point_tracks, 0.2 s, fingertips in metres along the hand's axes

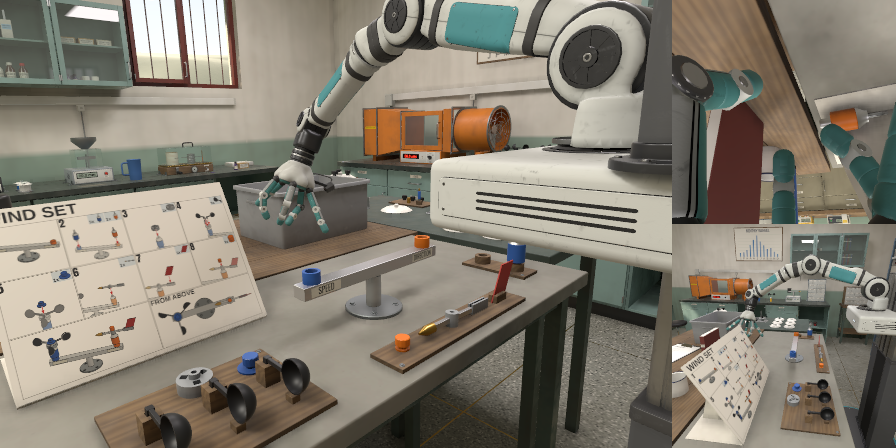R -140 -14 1120, -33 94 4, -45 -13 -88, 58, tips 0 -37 146, 111 -36 131, 22 30 146, -22 30 146, -113 -37 129. Base. Camera 380, -3 -97 -22
0: (295.7, 172.9, 1.115)
1: (288.5, 219.6, 1.154)
2: (271.3, 215.4, 1.085)
3 thumb: (0.000, -0.037, 0.146)
4 index: (0.111, -0.036, 0.131)
5 middle: (0.022, 0.030, 0.146)
6 ring: (-0.022, 0.030, 0.146)
7 little: (-0.113, -0.037, 0.129)
base: (0.000, 0.000, 0.000)

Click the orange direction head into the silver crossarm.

0: (287.4, 179.9, 1.091)
1: (277.2, 228.1, 1.114)
2: (259.4, 220.9, 1.055)
3 thumb: (0.000, -0.033, 0.146)
4 index: (0.113, -0.037, 0.129)
5 middle: (0.020, 0.028, 0.146)
6 ring: (-0.019, 0.027, 0.146)
7 little: (-0.113, -0.036, 0.129)
